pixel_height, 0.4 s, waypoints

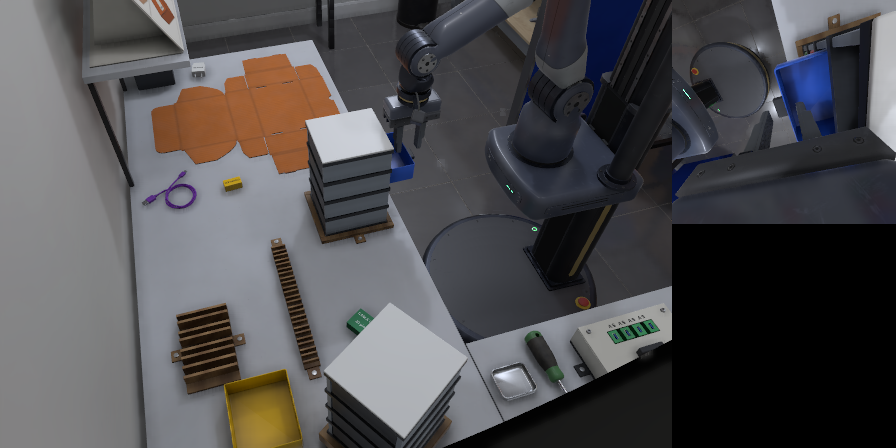R 154 795 924, 0 100 0, -96 0 -29, 36. Base. Camera 969, 0 76 66, 100 1 0

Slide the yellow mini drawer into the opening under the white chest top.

R423137181493500523500
